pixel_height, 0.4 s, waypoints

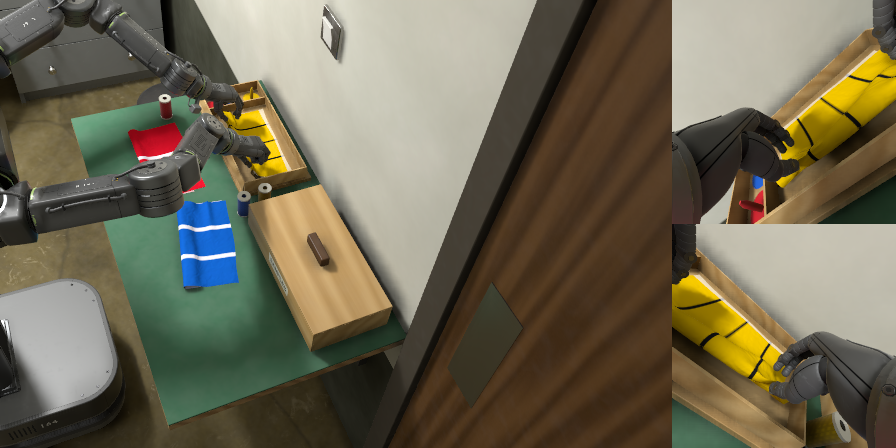R -65 1285 1216, 17 98 8, 89 -19 41, 15, tips 13 26 105, 21 53 106, 6 55 105, -8 34 51, -18 33 46. L -140 1287 1381, 18 98 8, -89 19 -41, 17, tips 13 -25 105, 21 -54 106, 6 -54 106, -8 -34 51, -18 -34 46. Base. Camera 1335, 9 78 62, 99 -11 0

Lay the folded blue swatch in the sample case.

R239169090498505506521t499489499i499511499m499509500r500500504l500499503 L219124079498505506521t500510500i499490500m500490499r500500503l500500501 B500500500
